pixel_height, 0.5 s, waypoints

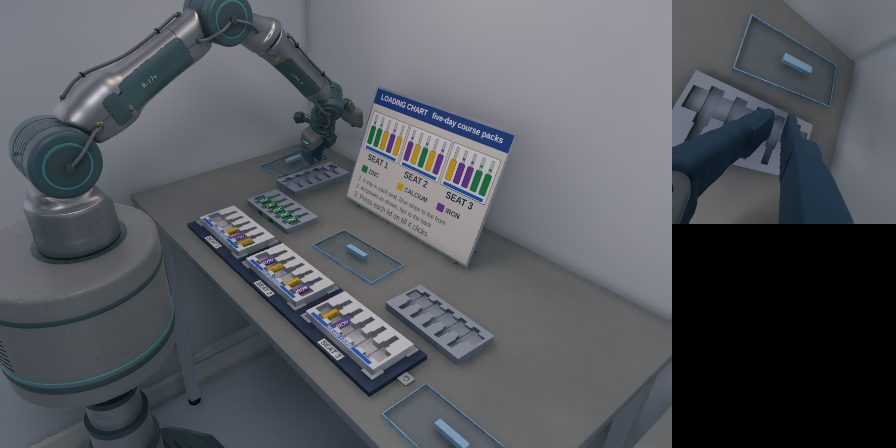R -65 646 1456, -17 83 53, 69 -28 67, 13. Base. Camera 718, 0 52 86, 100 1 0

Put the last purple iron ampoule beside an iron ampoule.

R327158046502511498500 B500501500
